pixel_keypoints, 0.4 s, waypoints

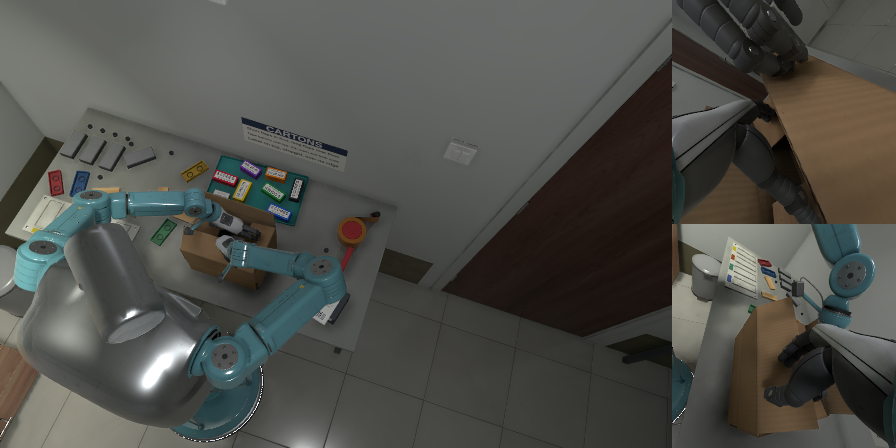R -336 107 1571, -4 46 89, -60 -72 35, 44, tips 15 17 124, 21 77 125, 5 76 125. L -344 28 1692, -5 25 97, -96 -28 3, 96, tips 14 36 106, 20 -127 109, 4 -126 111. Base. Camera 1758, 8 -40 -91

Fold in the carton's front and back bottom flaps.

R395528535405562535394536534t500500500i500500499m497503501 L389491472377503471411511476t503499501i501499500m500497499 B500500500
